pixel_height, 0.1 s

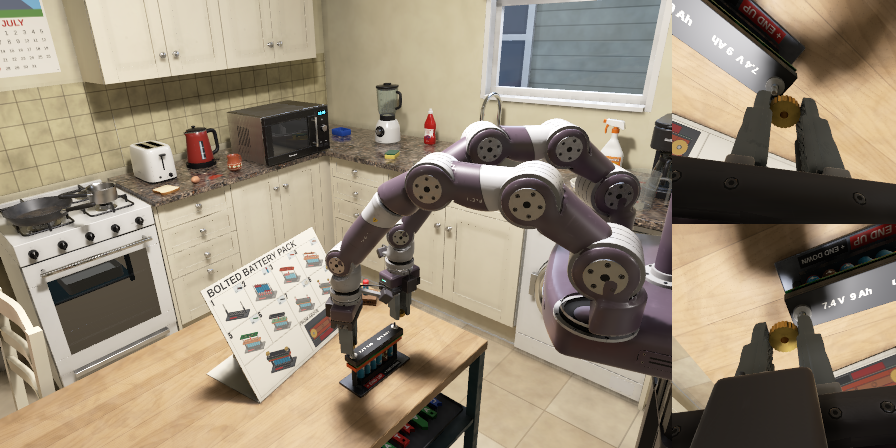R 126 695 1023, 0 100 0, -82 0 -57, 25. L -7 695 900, 0 100 0, -29 0 -96, 25. Base. Camera 831, -2 40 92, 100 5 0

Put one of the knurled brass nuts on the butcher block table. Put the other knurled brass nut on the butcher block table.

R404309132501538499495 L344346136500540500495 B500500500
